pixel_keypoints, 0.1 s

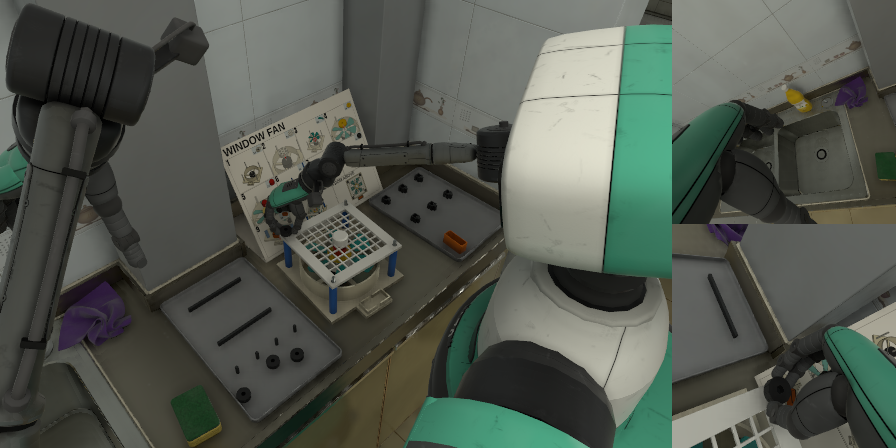R -114 11 1167, -2 74 68, -99 -12 11, 20, tips 14 29 124, 23 65 125, 6 63 125, -10 40 60, -21 39 54. L -230 8 474, 0 73 69, 87 34 -35, 96, tips 15 12 123, 21 -106 124, 4 -106 125, -13 -107 122, -28 -104 102. Base. Camera 1719, 1 -73 -69

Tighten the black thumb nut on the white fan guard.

R446444498453508496444503500t503515496i499493498m500494497r500501498l500500499 L201345499 B500500500
